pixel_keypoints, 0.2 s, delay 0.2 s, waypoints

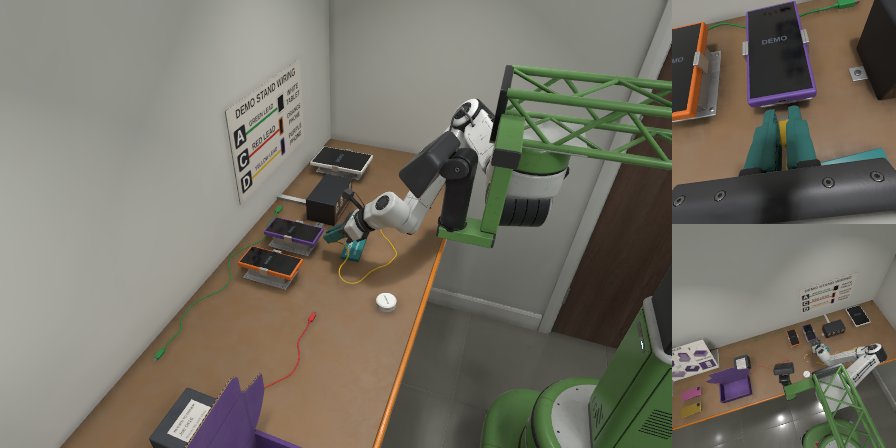R -17 36 1361, -72 33 61, 36 -57 74, 12. Base. Camera 1740, -1 -79 -61

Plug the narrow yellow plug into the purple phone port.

R522496501490519504493514498 B500500500
